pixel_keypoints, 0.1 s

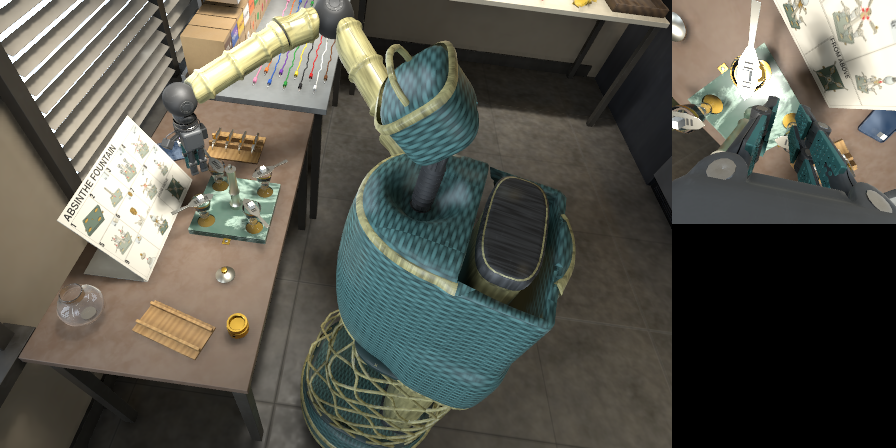R -425 -182 1261, -8 62 78, -57 -67 47, 25. Base. Camera 1869, 7 -62 -78

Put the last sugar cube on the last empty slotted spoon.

R350351532361403530355390530 B500500500
